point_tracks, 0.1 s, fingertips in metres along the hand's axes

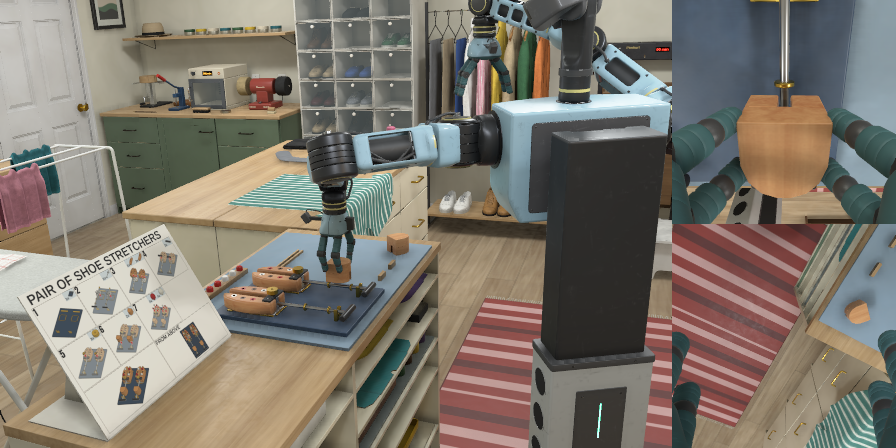R 392 -359 1810, 4 95 31, -99 7 -7, 112, tips 19 -66 131, 19 66 131, -19 66 131, -19 -66 131. L 3 97 1707, 5 95 31, 40 -30 87, 48, tips 18 32 131, 19 -32 131, -19 -29 131, -19 30 131. Base. Camera 1605, -5 -95 -31
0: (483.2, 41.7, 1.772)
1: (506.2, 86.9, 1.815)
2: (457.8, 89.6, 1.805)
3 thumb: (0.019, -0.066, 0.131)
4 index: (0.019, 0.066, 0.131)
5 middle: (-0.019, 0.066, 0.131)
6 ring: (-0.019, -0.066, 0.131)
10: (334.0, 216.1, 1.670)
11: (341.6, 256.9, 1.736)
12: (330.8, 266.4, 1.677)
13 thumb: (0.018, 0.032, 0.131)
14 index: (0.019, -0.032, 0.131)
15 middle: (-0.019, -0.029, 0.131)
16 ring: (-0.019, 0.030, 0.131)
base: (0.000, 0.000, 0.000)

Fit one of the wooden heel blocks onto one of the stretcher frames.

0: (483.3, 41.8, 1.772)
1: (506.3, 86.9, 1.815)
2: (457.9, 89.6, 1.805)
10: (333.8, 216.1, 1.671)
11: (340.3, 257.9, 1.731)
12: (331.8, 265.4, 1.685)
13 thumb: (0.018, 0.020, 0.129)
14 index: (0.019, -0.010, 0.125)
15 middle: (-0.019, -0.010, 0.126)
16 ring: (-0.019, 0.011, 0.126)
